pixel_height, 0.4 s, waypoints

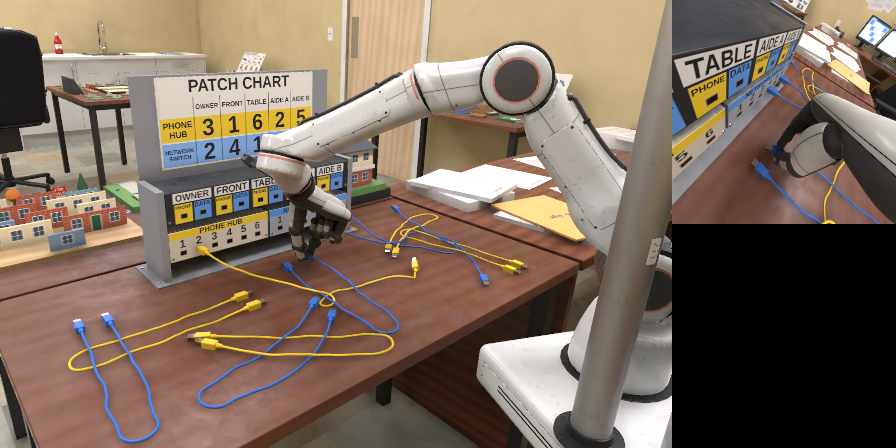R -52 469 1063, -14 98 13, 68 0 74, 1, tips 20 50 176, 24 79 178, 9 64 89, -15 61 79, -32 60 72. Base. Camera 508, 1 36 93, 100 -2 0

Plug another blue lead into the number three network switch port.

R320229085500506500499t504518495i502482493m500499500r500500500l501500499 B500500500
